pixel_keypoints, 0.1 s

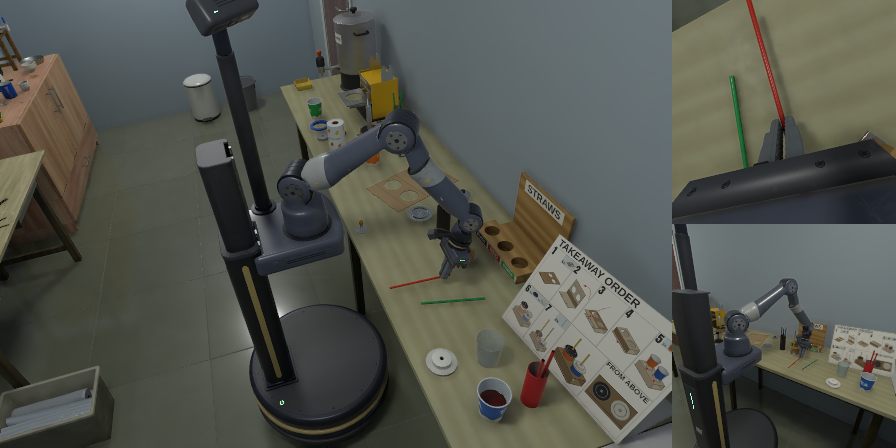R 342 158 1509, -21 79 58, -16 -61 77, 7. Base. Camera 1938, -11 -77 -63

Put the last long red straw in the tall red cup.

R622526466614576467611564472 B500500500
